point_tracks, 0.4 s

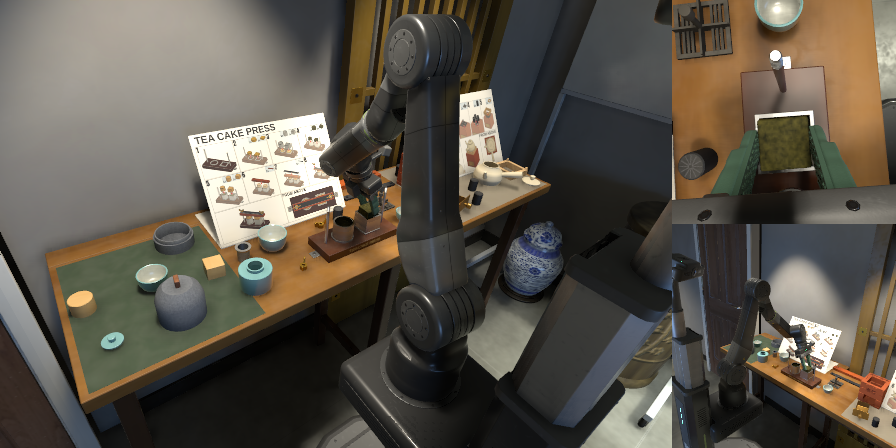R 93 -51 1102, 24 64 73, 61 49 -63, 41. Base. Camera 1472, 7 -82 -56
0: (359.6, 173.3, 1.014)
1: (361.1, 199.8, 1.121)
2: (375.4, 209.7, 1.083)
base: (0.000, 0.000, 0.000)

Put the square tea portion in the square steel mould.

0: (359.2, 176.0, 1.018)
1: (361.8, 202.9, 1.122)
2: (373.8, 211.3, 1.090)
